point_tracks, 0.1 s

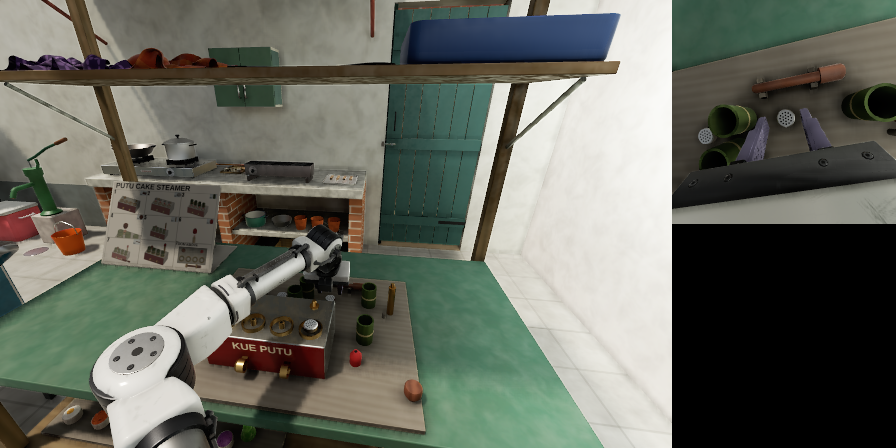R -17 182 777, 5 63 78, 99 5 -10, 45. Base. Head 20 24. Camera 540, 0 -91 -41
0: (325.7, 266.4, 0.683)
1: (317.4, 287.3, 0.780)
2: (340.4, 289.0, 0.773)
base: (0.000, 0.000, 0.000)
head: (0.351, 0.421)

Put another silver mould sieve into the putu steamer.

0: (325.7, 267.7, 0.685)
1: (317.4, 288.4, 0.782)
2: (340.4, 290.2, 0.775)
